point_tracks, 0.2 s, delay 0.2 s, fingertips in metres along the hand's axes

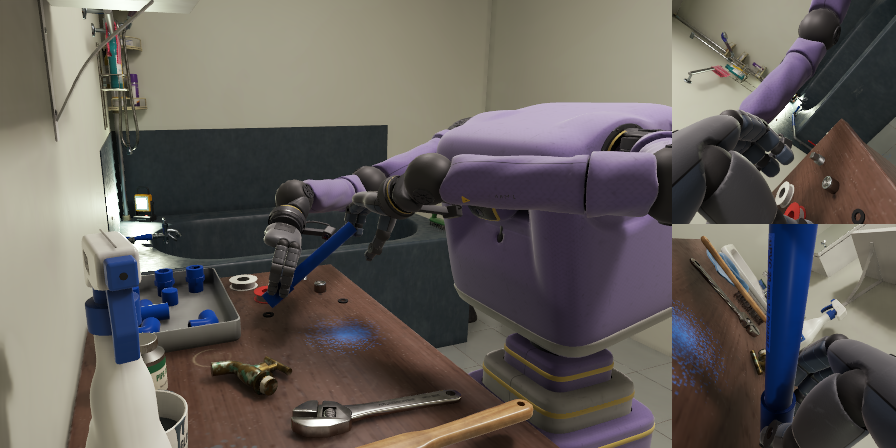R -91 103 832, -22 95 -23, 9 -21 -97, 18, tips 16 22 105, 26 55 107, 7 55 107. L 44 28 866, -35 82 46, 39 57 -72, 50, tips 16 -7 105, 26 -73 107, 7 -73 107. Camera 1172, 0 -97 -23
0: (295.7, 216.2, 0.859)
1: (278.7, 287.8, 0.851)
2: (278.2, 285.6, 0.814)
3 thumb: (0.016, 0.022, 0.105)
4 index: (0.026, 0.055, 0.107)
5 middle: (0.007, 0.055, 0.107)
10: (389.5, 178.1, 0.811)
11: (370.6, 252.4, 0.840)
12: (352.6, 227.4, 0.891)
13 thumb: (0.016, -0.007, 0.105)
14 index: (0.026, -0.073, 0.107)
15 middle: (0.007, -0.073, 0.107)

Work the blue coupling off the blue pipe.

0: (300.7, 214.4, 0.860)
1: (276.6, 283.5, 0.840)
2: (276.9, 281.8, 0.818)
3 thumb: (0.024, 0.068, 0.076)
4 index: (0.026, 0.022, 0.083)
5 middle: (0.007, 0.034, 0.097)
10: (388.1, 182.7, 0.805)
11: (364.1, 255.7, 0.835)
12: (348.1, 230.1, 0.885)
13 thumb: (0.016, -0.008, 0.106)
14 index: (0.026, -0.072, 0.106)
15 middle: (0.007, -0.072, 0.107)
